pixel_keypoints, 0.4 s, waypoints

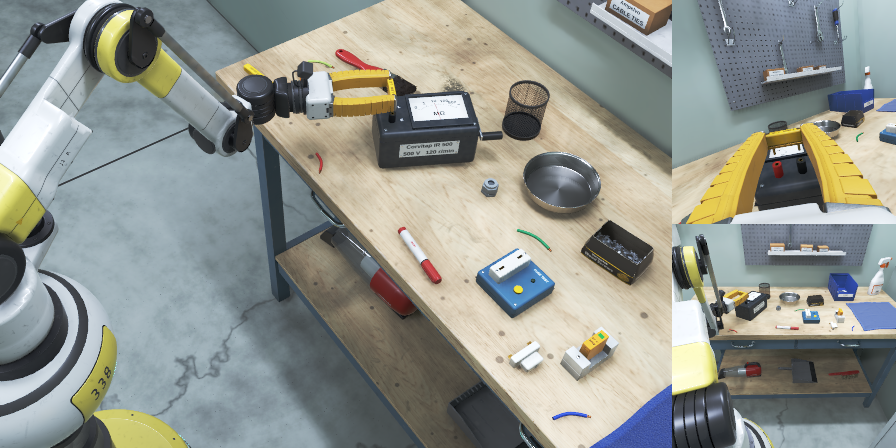R 106 -257 1500, 100 -8 6, 10 77 -63, 50. Camera 1166, 0 -63 -77

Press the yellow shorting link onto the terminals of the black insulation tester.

R493310505552289503556320507
